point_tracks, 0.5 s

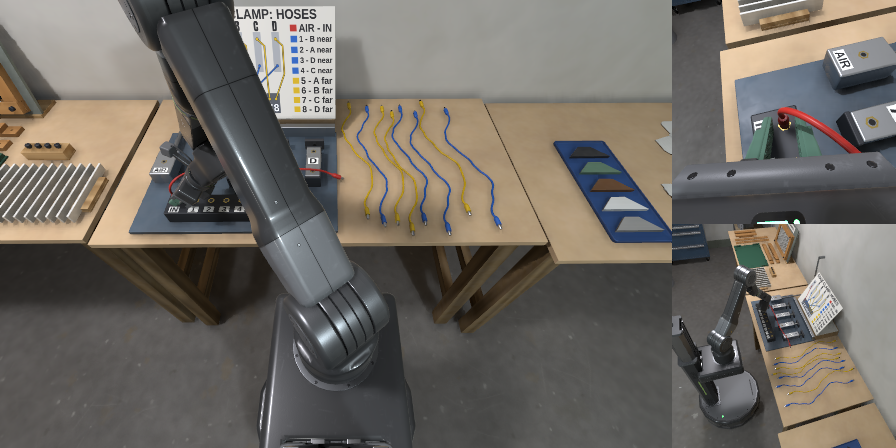R -411 -71 810, -72 30 63, 16 -81 57, 26. Base. Head 0 55. Camera 1514, 0 -57 -82
0: (196.9, 177.9, 0.734)
1: (172.8, 202.6, 0.797)
2: (180.7, 189.2, 0.823)
base: (0.000, 0.000, 0.000)
head: (-0.001, 0.960)

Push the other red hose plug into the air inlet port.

0: (209.3, 161.1, 0.681)
1: (186.4, 191.6, 0.748)
2: (193.8, 177.4, 0.774)
